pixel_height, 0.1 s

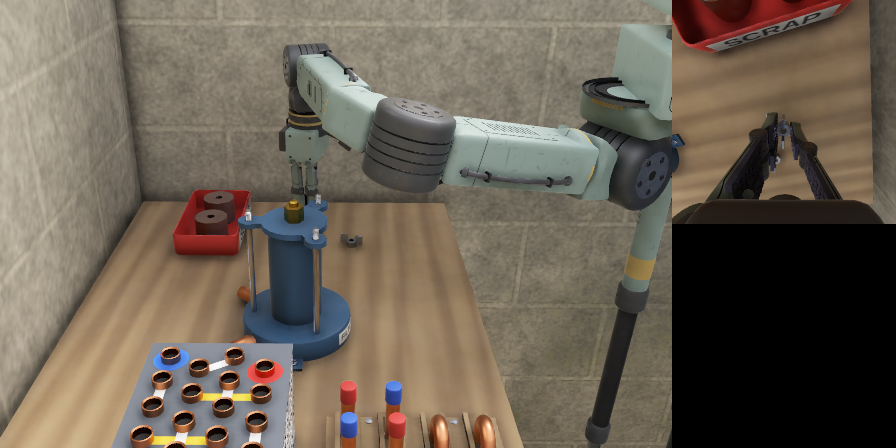R -46 511 1092, 0 100 0, 27 0 96, 15. Base. Camera 568, 0 45 89, 100 0 0

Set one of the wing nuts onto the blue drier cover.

R309191099500468499485 B500500500
